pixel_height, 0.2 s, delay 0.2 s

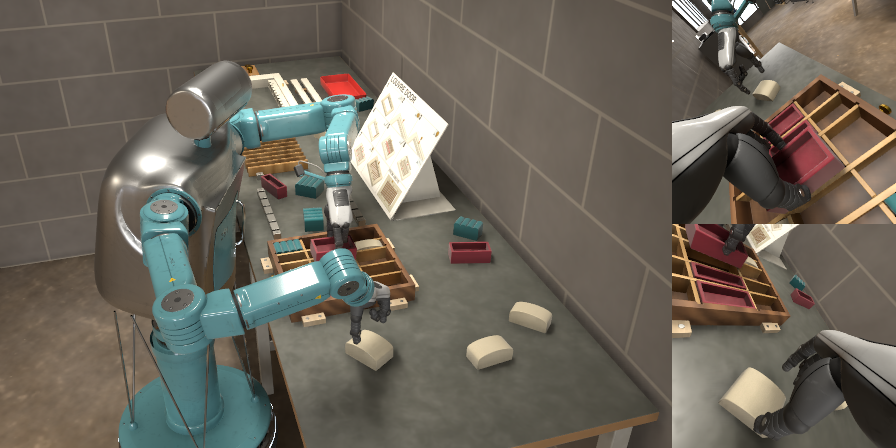R 55 906 1093, 0 100 0, 66 0 75, 46, tips 15 5 124, 15 88 126, 6 43 74. L -18 890 1377, -10 99 7, -27 -9 96, 35, tips 15 -11 124, 15 -78 126, 6 -45 62. Base. Camera 978, -1 52 86, 100 2 0

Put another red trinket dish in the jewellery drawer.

R370327072500501500499t500500500i500500500m500500500 L333244089500502500485t501489499i501511499 B500500500
